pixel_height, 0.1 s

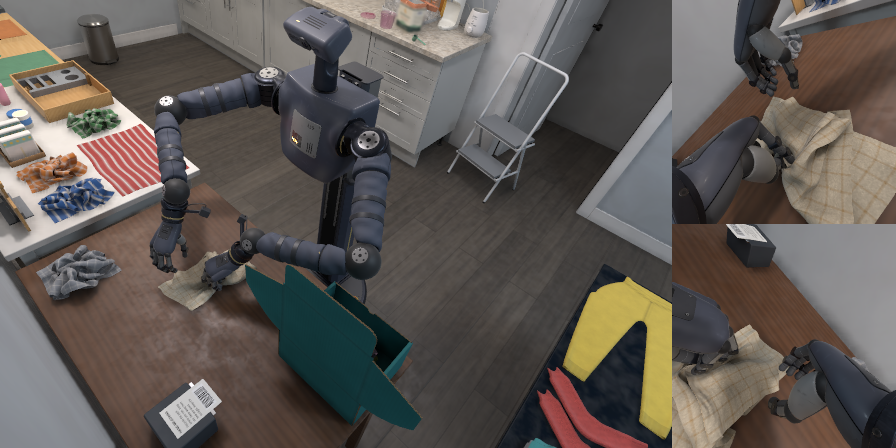R -370 987 766, 11 99 7, -36 10 -93, 42, tips 15 18 124, 21 75 125, 4 75 125, -13 76 122, -28 77 109. L -246 1031 747, -3 99 12, 96 -1 28, 0, tips 6 -50 119, 21 -44 124, 4 -64 123, -13 -51 122, -28 -53 110. Base. Camera 1057, 8 71 70, 99 -11 0

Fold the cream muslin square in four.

R182253077494488502500t500500500i500500500m500500500r500500500l500500500 L220277026t513472483i496520488m500506498r500501500l500500500
